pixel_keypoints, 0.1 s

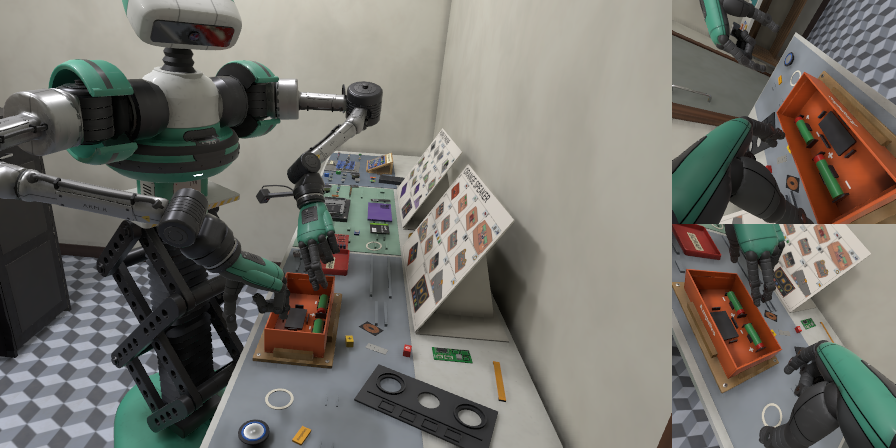R -125 152 730, -5 92 38, 89 -13 44, 47, tips 15 5 124, 15 90 125, 6 43 74, -10 40 66, -21 39 60. L -29 97 939, 32 89 31, 7 -35 93, 96, tips 15 11 123, 23 -104 125, 6 -101 125, -10 -40 66, -21 -39 59. Base. Camera 1347, 5 -93 -37

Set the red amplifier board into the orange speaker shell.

R421539500401646499443632501t500500500i500500500m500500499r500500500l500500500 L465491500488551497482587503t500500500i500499500m501495500r500500500l500500500 B500500500
